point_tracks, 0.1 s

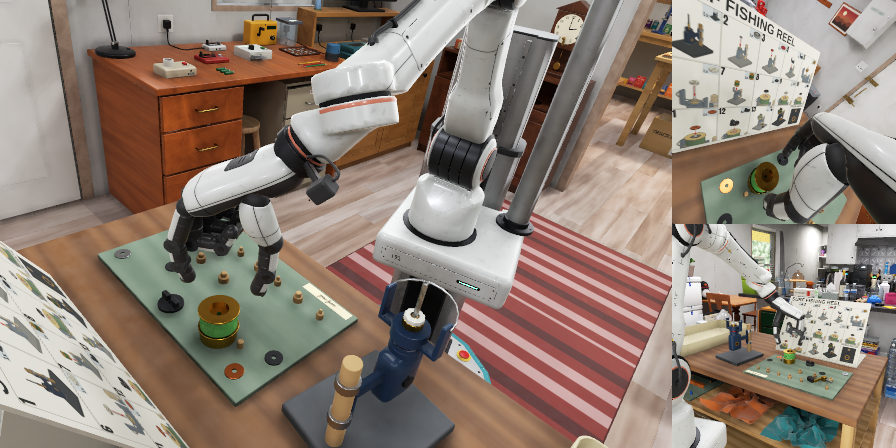R -151 70 614, -15 84 53, -98 -17 0, 48, tips 22 18 177, 21 114 178, 8 61 105, -14 57 94, -30 55 85. Base. Camera 520, 15 -83 -53
0: (223.8, 197.2, 0.551)
1: (247.0, 279.7, 0.614)
2: (196.8, 270.8, 0.614)
3: (0.022, 0.018, 0.177)
4: (0.021, 0.114, 0.178)
5: (0.008, 0.061, 0.105)
6: (-0.014, 0.057, 0.094)
7: (-0.030, 0.055, 0.085)
base: (0.000, 0.000, 0.000)

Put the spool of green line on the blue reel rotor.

0: (221.2, 212.2, 0.557)
1: (244.5, 292.2, 0.621)
2: (194.8, 283.4, 0.620)
5: (0.008, 0.062, 0.106)
7: (-0.029, 0.055, 0.084)
